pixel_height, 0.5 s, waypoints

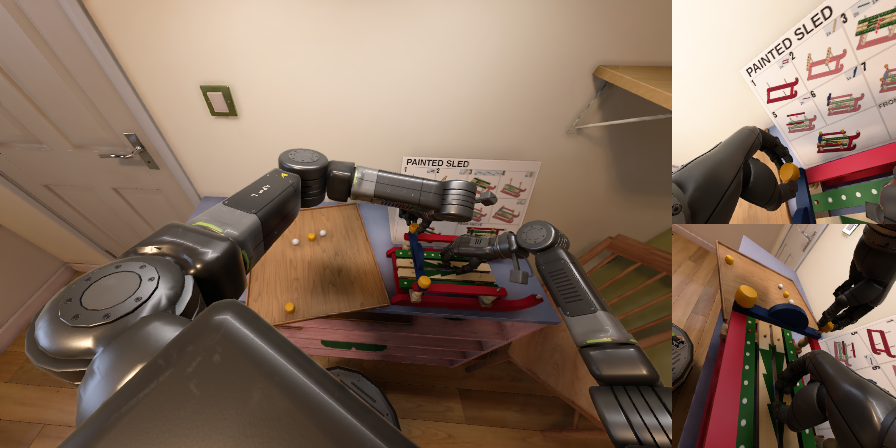R 344 578 337, 0 100 1, -83 -1 56, 16, tips 16 32 124, 24 62 125, 7 63 125, -10 40 66, -22 39 59. L 230 498 428, 1 100 0, 19 0 -98, 22, tips 15 -27 124, 24 -64 126, 6 -64 125, -11 -43 56, -22 -42 51. Base. Head 34 49. Camera 657, 0 75 66, 100 0 0

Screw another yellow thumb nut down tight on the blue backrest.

R451271060499500500512t498489502i500501500r500500500l500500499 L413227151500500500485t501488497i499507498m501505498r500500500l500500500 B500500500 E499500
